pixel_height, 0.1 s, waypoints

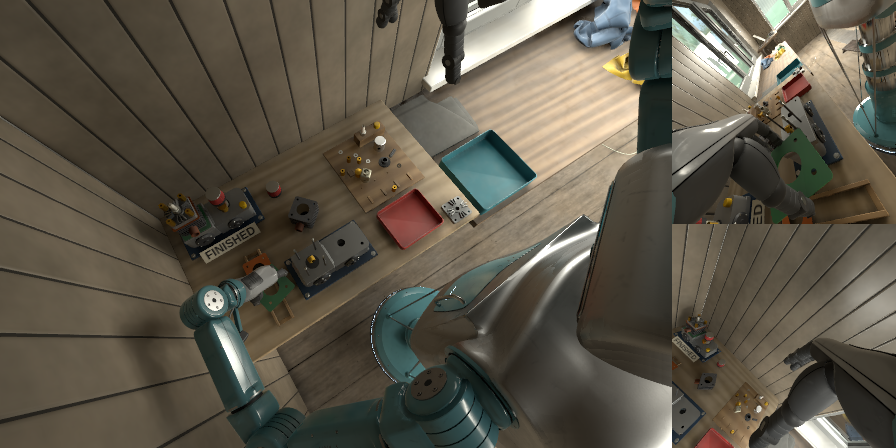R 89 276 328, 0 100 0, -59 0 80, 96, tips 15 -12 123, 21 106 124, 4 106 125. L -189 808 130, 0 100 1, -67 1 -74, 57, tips 15 3 124, 15 -94 126, 6 -44 63. Base. Camera 993, -3 94 35, 100 3 0

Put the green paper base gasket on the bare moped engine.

R418042717500500500500 L288263233500419499486t502487502i500511502m500500500 B500500500
